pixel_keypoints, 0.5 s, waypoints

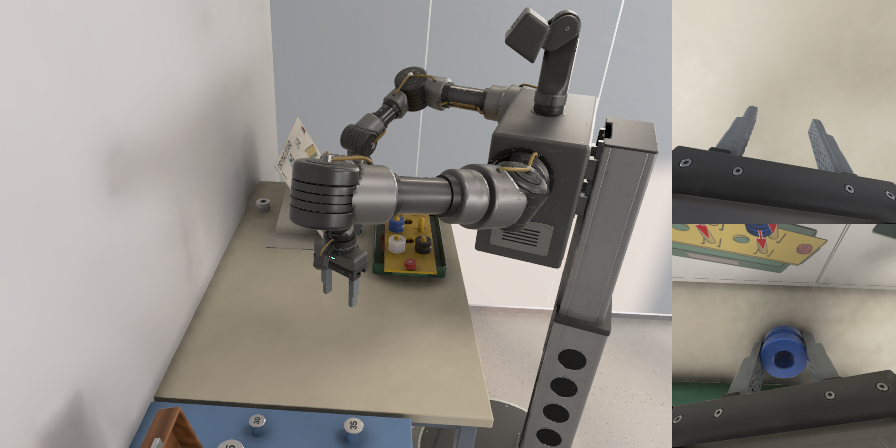R 58 10 1647, -1 87 50, -18 -49 85, 44. L 9 153 1163, 0 87 49, -76 -32 56, 62. Base. Camera 838, 0 -87 -49

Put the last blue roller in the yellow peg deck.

R520422479520481482516469477 L503533500 B500500500
